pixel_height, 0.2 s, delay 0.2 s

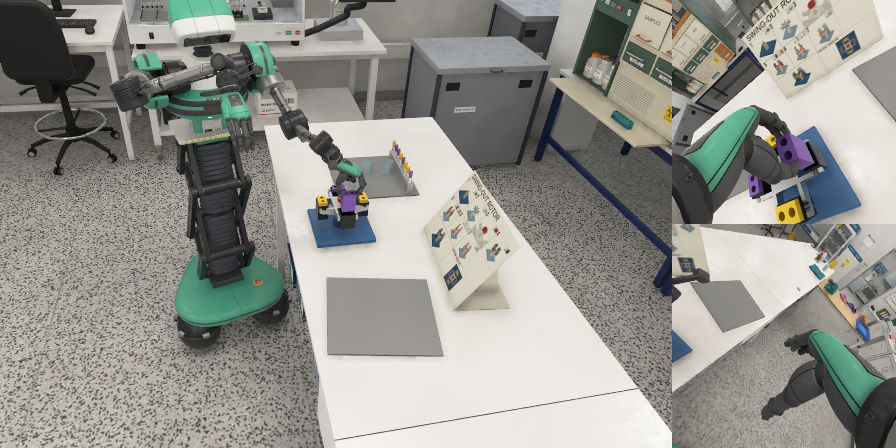R -238 791 1422, 0 100 0, 46 0 -89, 96, tips 15 -12 123, 21 106 124, 4 106 125, -13 107 122, -28 104 102. L 100 1037 1513, 0 100 -2, -98 0 -21, 42, tips 15 -16 124, 24 -72 126, 7 -73 125, -10 -43 56, -22 -41 51. Base. Camera 1245, 3 61 79, 100 -5 0

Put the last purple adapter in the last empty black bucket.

R242137454 L348197188499500500485t501482497i499509498m500509497r500500500l501501501 B500500500
